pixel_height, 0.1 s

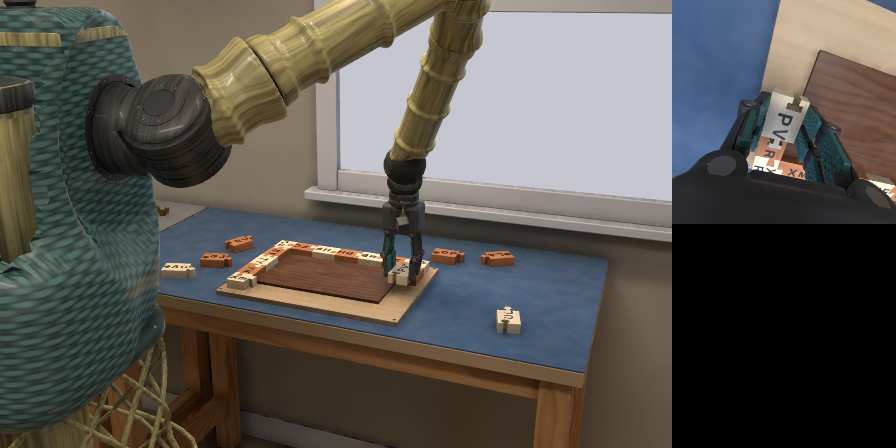R 137 612 1480, -1 100 0, -92 -1 40, 43. Base. Camera 678, 0 33 95, 100 1 0

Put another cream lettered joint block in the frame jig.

R401268063500500499491 B500500500
